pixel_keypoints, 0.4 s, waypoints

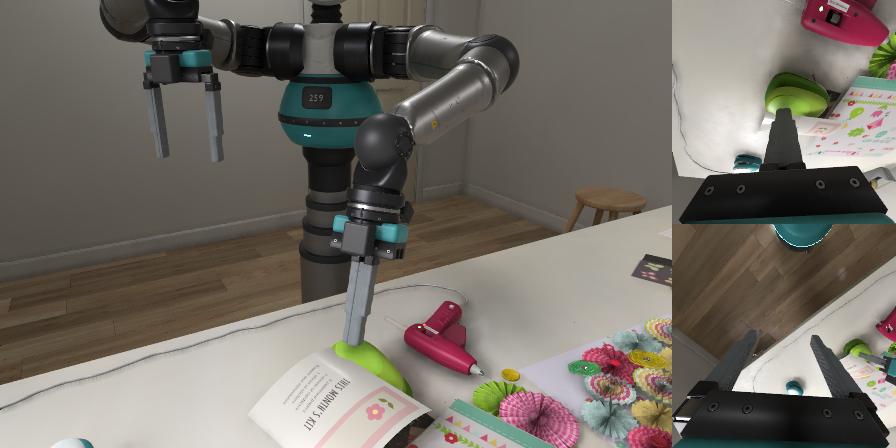R -213 -106 700, 1 93 37, 95 10 -28, 80. L 21 131 576, -15 99 6, 88 16 -45, 0. Camera 401, -1 -93 -37

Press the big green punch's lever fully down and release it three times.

R343261500 L532530509
